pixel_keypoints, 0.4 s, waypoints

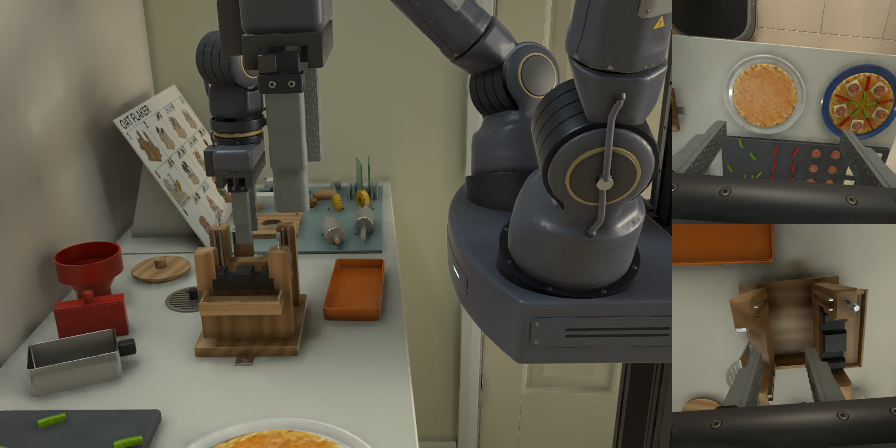R -119 6 926, 4 94 34, -5 34 -94, 40. L -24 -40 475, 4 94 34, -4 35 -94, 110. Base. Camera 1304, -4 -94 -34

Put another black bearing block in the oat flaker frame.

R419339645429445635421462643 L453143500
